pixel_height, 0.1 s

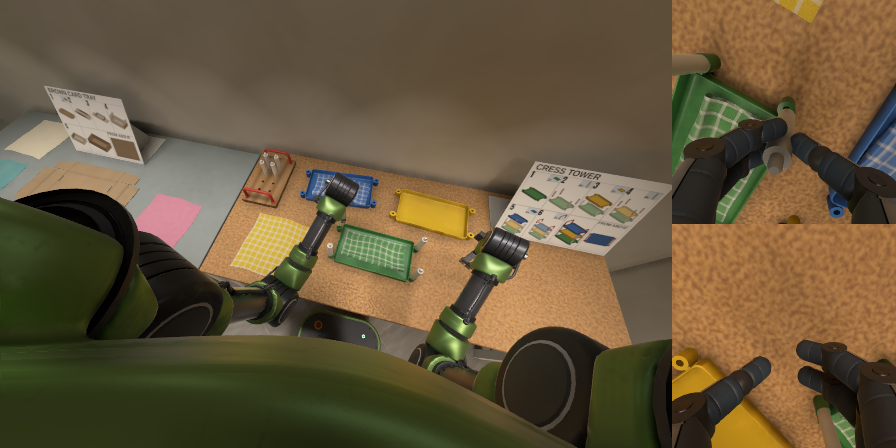R 451 723 248, 0 100 1, -74 0 -67, 20, tips 0 -19 145, 12 18 146, -12 18 146. L 9 727 417, 1 100 -8, -12 8 99, 6, tips 0 13 144, 12 -6 146, -12 -15 146. Base. Camera 846, 0 89 46, 100 0 0

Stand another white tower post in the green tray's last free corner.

R469257123t500500500i500500500m500500500 L338214116500500500494t500481491i500508497m500524488 B500500500
